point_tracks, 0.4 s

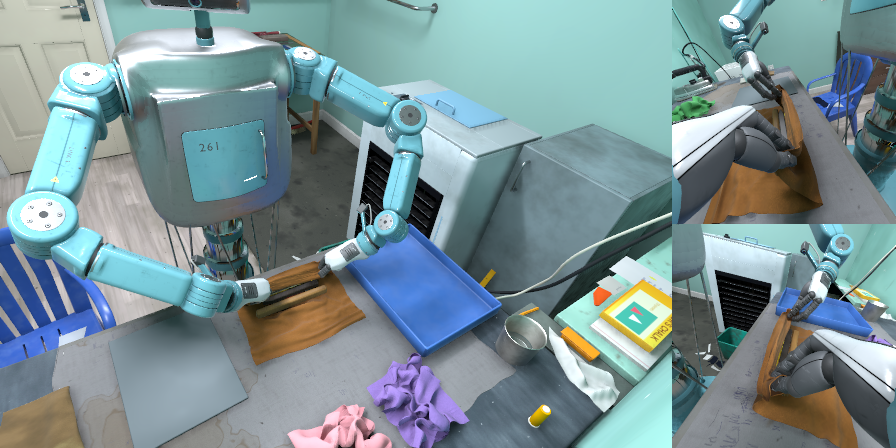R -208 178 929, -27 38 88, 93 -15 35, 0, tips 15 40 125, 22 50 126, 4 48 125. L -32 118 1026, -43 43 79, 72 -37 59, 0, tips 15 -41 125, 22 -50 126, 4 -50 125. Base. Camera 814, 9 -77 -64
0: (253.6, 284.2, 0.823)
1: (245.4, 296.9, 0.926)
2: (253.6, 295.2, 0.933)
3: (0.015, 0.040, 0.125)
4: (0.022, 0.050, 0.126)
5: (0.004, 0.048, 0.125)
10: (343.1, 250.1, 0.931)
11: (325.9, 265.3, 1.032)
12: (320.4, 268.6, 1.021)
13: (0.015, -0.041, 0.125)
14: (0.022, -0.050, 0.126)
15: (0.004, -0.050, 0.125)
base: (0.000, 0.000, 0.000)

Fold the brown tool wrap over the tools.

0: (257.7, 297.6, 0.815)
1: (246.0, 301.9, 0.920)
2: (254.3, 300.2, 0.927)
3: (0.018, 0.067, 0.113)
4: (0.019, 0.032, 0.117)
5: (0.005, 0.041, 0.121)
10: (348.5, 261.0, 0.925)
11: (328.9, 268.8, 1.030)
12: (323.4, 272.4, 1.019)
13: (0.018, -0.067, 0.114)
14: (0.019, -0.031, 0.117)
15: (0.005, -0.042, 0.121)
